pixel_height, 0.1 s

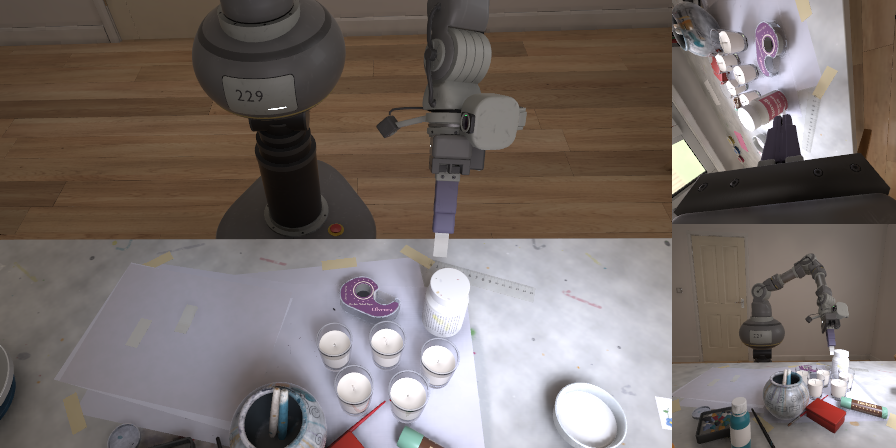R 124 538 446, -8 77 -63, 11 64 76, 0. Camera 637, -4 77 64, 100 5 0

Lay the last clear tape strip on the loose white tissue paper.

R394235106508505499505
